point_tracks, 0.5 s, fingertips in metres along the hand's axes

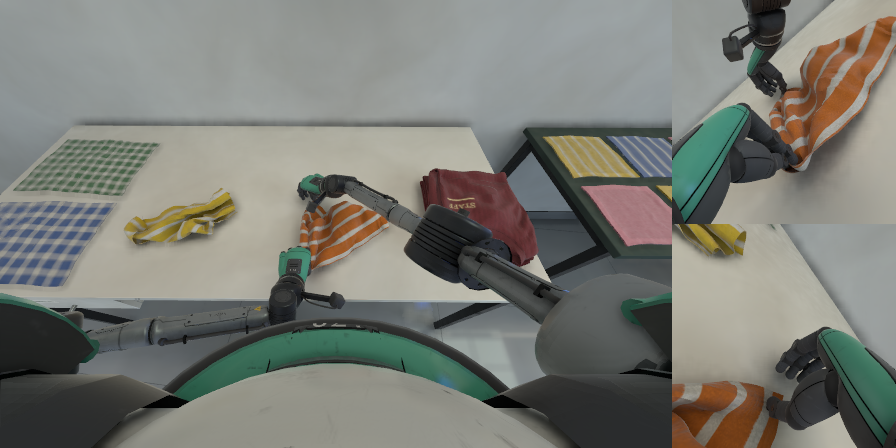R -96 -84 792, -15 42 90, -73 -65 19, 30, tips 15 24 124, 21 69 126, 4 69 126, -13 70 122, -27 72 110. L -84 115 632, -1 27 96, 0 96 -27, 0, tips 10 -49 123, 21 -46 124, 6 -56 129, -13 -47 122, -27 -49 109. Base. Head 0 56. Camera 1421, 0 -54 -84
0: (309.4, 179.2, 0.684)
1: (313.1, 203.9, 0.787)
2: (302.9, 194.9, 0.796)
3 thumb: (0.015, 0.024, 0.124)
4 index: (0.021, 0.069, 0.126)
5 middle: (0.004, 0.069, 0.126)
6 ring: (-0.013, 0.070, 0.122)
7 little: (-0.027, 0.072, 0.110)
10: (298.9, 259.0, 0.516)
11: (305.1, 267.5, 0.629)
12: (305.4, 260.3, 0.635)
13 thumb: (0.010, -0.049, 0.123)
14 index: (0.021, -0.046, 0.124)
15 middle: (0.006, -0.056, 0.129)
16 ring: (-0.013, -0.047, 0.122)
17 little: (-0.027, -0.049, 0.109)
base: (0.000, 0.000, 0.000)
head: (-0.001, 0.979)

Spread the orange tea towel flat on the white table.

0: (310.2, 177.9, 0.678)
1: (314.9, 204.0, 0.780)
2: (303.0, 193.4, 0.792)
3 thumb: (0.012, 0.018, 0.125)
4 index: (0.021, 0.072, 0.126)
5 middle: (0.004, 0.072, 0.126)
6 ring: (-0.013, 0.073, 0.122)
7 little: (-0.027, 0.075, 0.110)
10: (298.8, 258.6, 0.517)
11: (305.0, 267.2, 0.630)
12: (305.3, 260.0, 0.635)
13 thumb: (0.019, -0.082, 0.105)
14 index: (0.019, -0.029, 0.115)
15 middle: (0.005, -0.037, 0.119)
17 little: (-0.028, -0.049, 0.109)
head: (-0.001, 0.978)
